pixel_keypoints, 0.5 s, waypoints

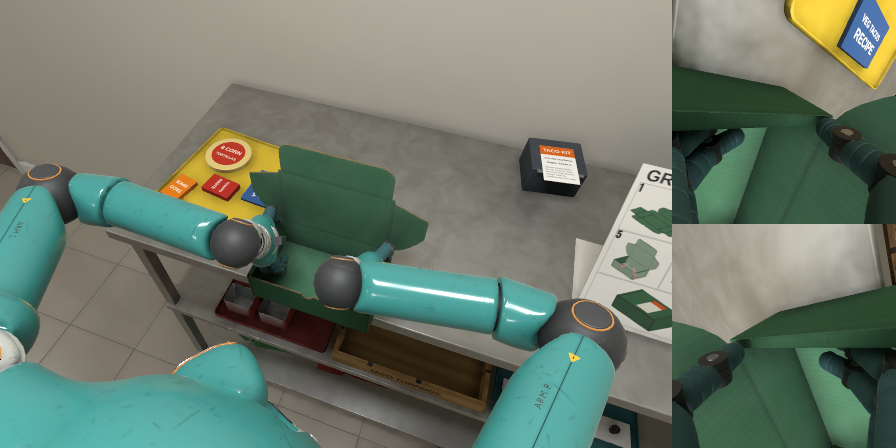R 74 92 822, 29 5 96, -54 83 12, 58, tips 0 -40 145, 12 35 147, -12 35 146. L -115 30 871, 13 1 99, -2 -100 1, 56, tips 0 34 146, 12 -40 146, -12 -39 146. Base. Camera 1633, 0 -62 -79

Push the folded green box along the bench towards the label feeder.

R541549528563518526542575523t500499500i500504500m500504500 L438497529455468525453527526t500505499i500501500m500500500 B500500500
